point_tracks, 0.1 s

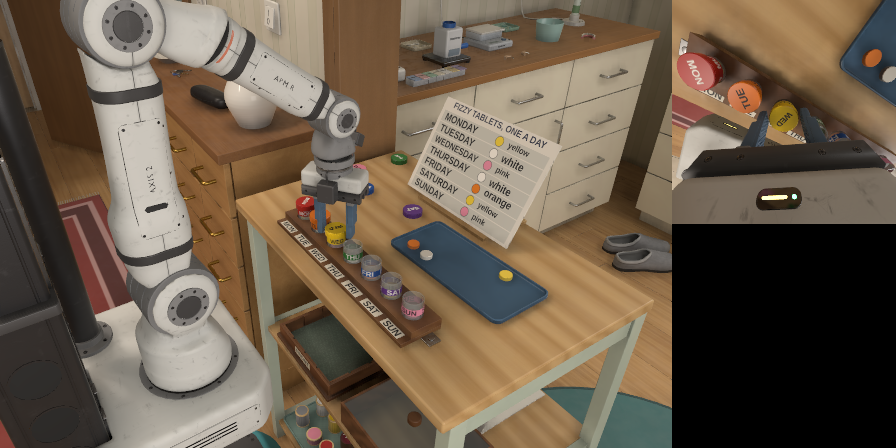R 0 7 1041, 2 84 55, 93 19 -33, 46. Base. Camera 627, -2 -84 -54
0: (333.6, 169.3, 0.976)
1: (318.8, 223.6, 1.052)
2: (351.8, 230.4, 1.031)
base: (0.000, 0.000, 0.000)

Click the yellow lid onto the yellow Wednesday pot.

0: (333.6, 169.6, 0.976)
1: (316.5, 223.4, 1.054)
2: (354.1, 231.1, 1.030)
